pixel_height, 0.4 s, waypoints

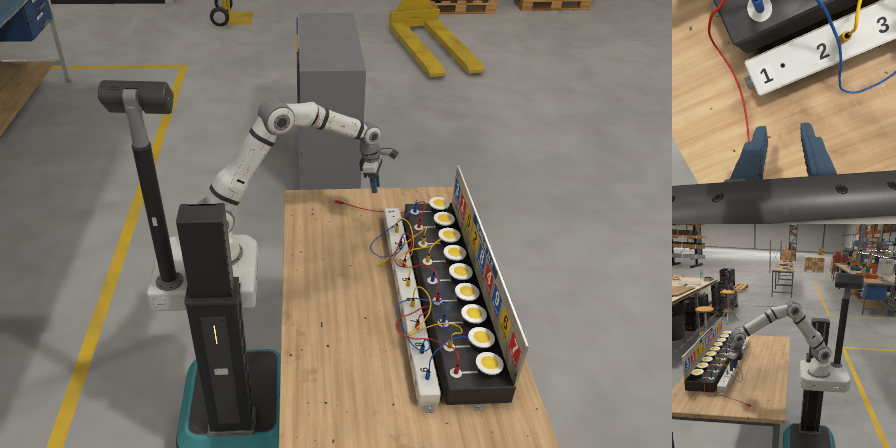R 164 1304 1897, 16 99 -4, -25 0 -97, 32. Base. Camera 1480, 1 62 79, 100 -1 0

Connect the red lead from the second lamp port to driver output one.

R358184137518508559500 B500500500
